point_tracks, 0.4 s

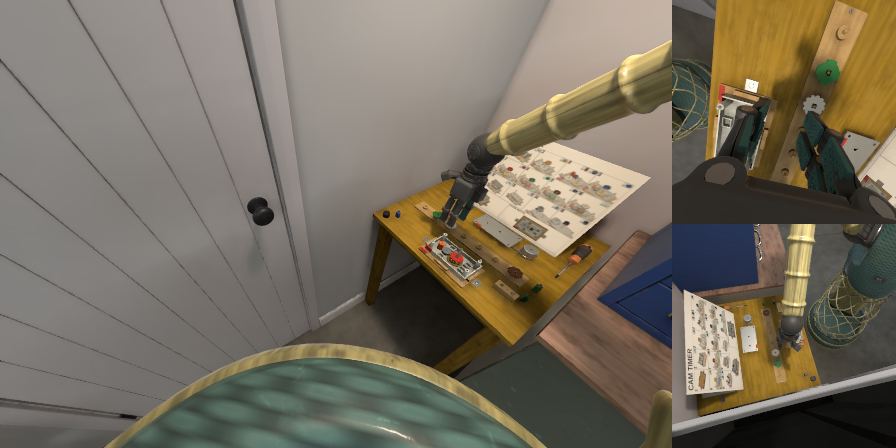R 389 -27 741, 1 70 71, 85 -38 37, 47. Camera 1413, 0 -70 -72
0: (467.8, 184.8, 0.655)
1: (446.0, 218.5, 0.728)
2: (459.4, 211.1, 0.753)

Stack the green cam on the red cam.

0: (455.9, 176.9, 0.726)
1: (437.1, 208.2, 0.800)
2: (449.5, 201.7, 0.824)
